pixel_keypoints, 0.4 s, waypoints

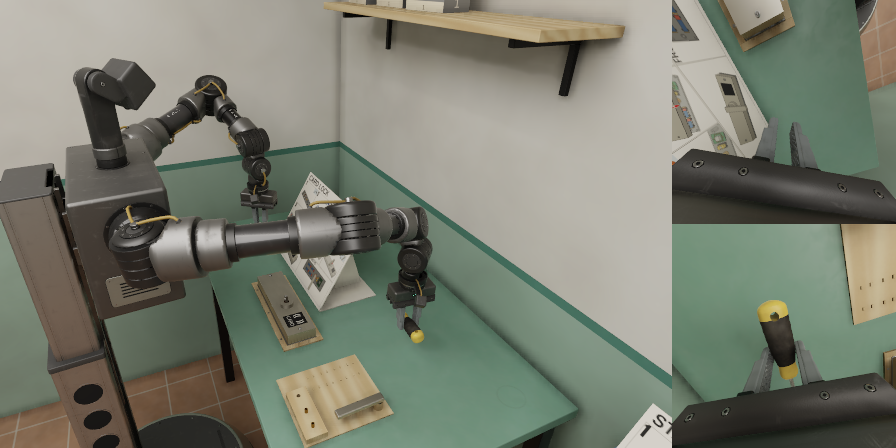R 185 253 1173, -1 88 48, -95 14 -27, 31. L -251 1 1529, -1 88 48, -98 -11 18, 18. Base. Camera 874, 1 -88 -48

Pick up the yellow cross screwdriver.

R574587500573643497566646504 L422450500419498500430500500 B456504387
